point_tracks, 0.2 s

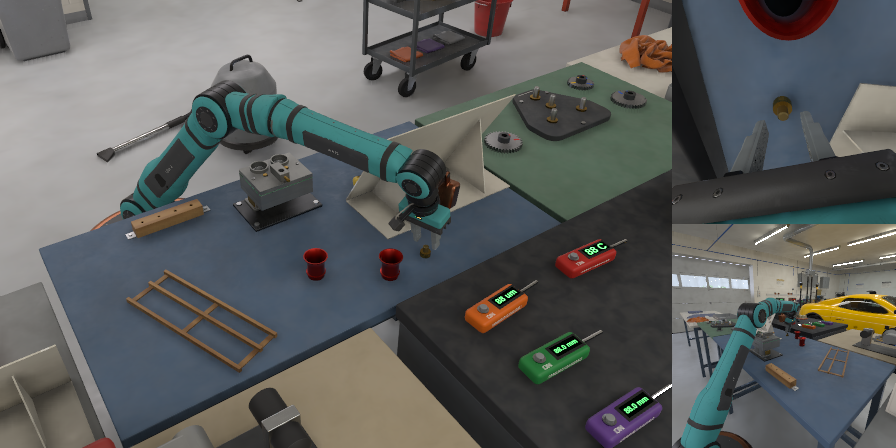R 215 37 1526, 15 64 75, -79 -38 48, 40. Base. Camera 1030, 0 -78 -62
0: (422.9, 205.4, 1.436)
1: (436.3, 243.6, 1.512)
2: (414.7, 233.8, 1.541)
base: (0.000, 0.000, 0.000)

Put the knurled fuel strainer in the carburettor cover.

0: (422.2, 211.4, 1.447)
1: (435.6, 249.0, 1.523)
2: (414.2, 239.3, 1.552)
